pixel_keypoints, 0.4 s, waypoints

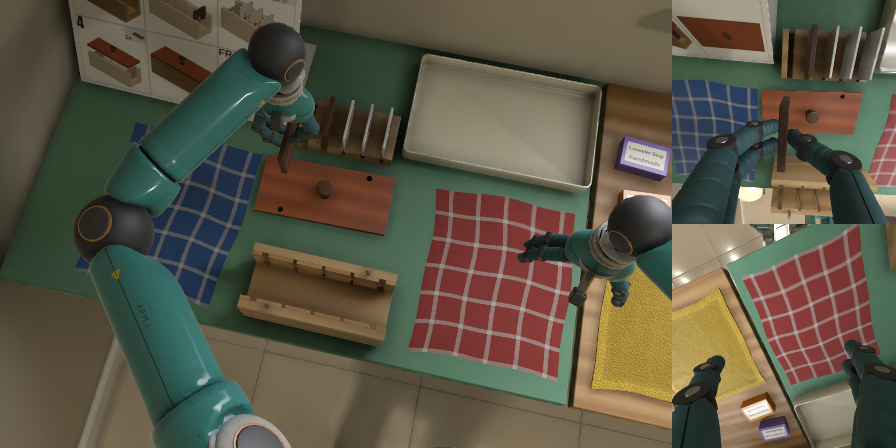R 353 76 978, 1 31 95, -86 -49 17, 126, tips 0 -75 146, 12 74 147, -12 74 147. L -77 -141 1041, -2 31 95, 97 22 -6, 5, tips 0 10 145, 12 -12 146, -12 -11 147. Base. Camera 1121, -1 -31 -95

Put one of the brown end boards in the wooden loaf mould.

R764542500779611500690538500 L427403468440455471428451471t500484493i500512495m500513495 B500500500
